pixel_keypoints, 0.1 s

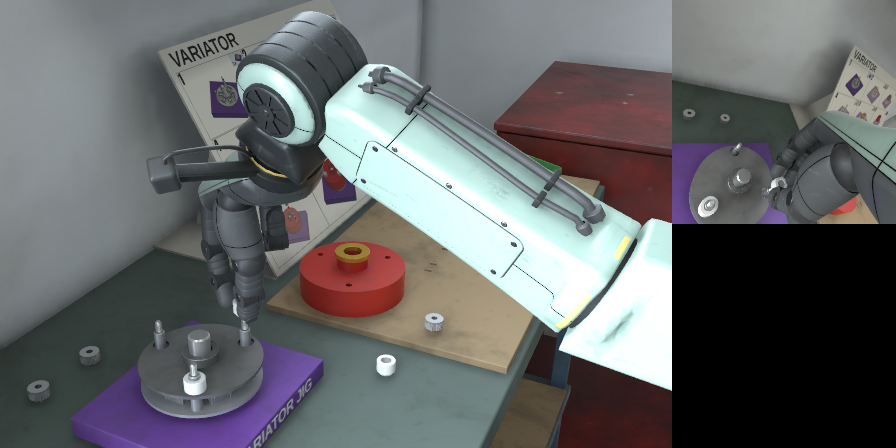R -85 65 720, 0 90 43, -38 -40 84, 9, tips 20 41 148, 31 69 150, 8 70 150, -13 52 67. Camera 1278, 0 -90 -43

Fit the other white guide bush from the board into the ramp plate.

R400423500410612505404597495t501512497i499495498m500494498r500500500
